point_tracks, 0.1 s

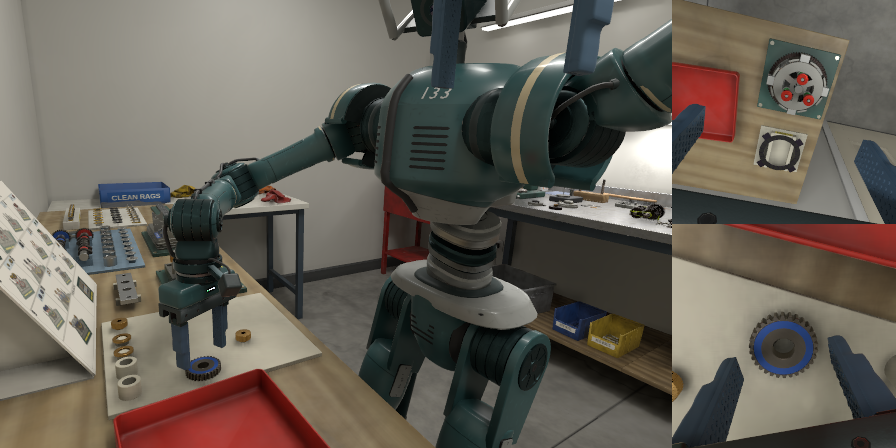R -211 197 622, -3 97 22, -48 18 -86, 63. L 128 -122 305, -3 97 23, 51 21 -83, 110. Base. Camera 379, 3 -97 -23
0: (197.9, 276.3, 0.596)
1: (220.6, 336.9, 0.658)
2: (179.8, 360.8, 0.587)
10: (521.7, -116.0, 0.278)
11: (588.0, 52.2, 0.251)
12: (438.8, 73.7, 0.360)
base: (0.000, 0.000, 0.000)

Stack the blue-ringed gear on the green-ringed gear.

0: (198.3, 285.7, 0.599)
1: (220.8, 345.1, 0.661)
2: (180.3, 369.8, 0.590)
10: (521.6, -116.0, 0.278)
11: (587.9, 52.3, 0.251)
12: (438.8, 73.8, 0.360)
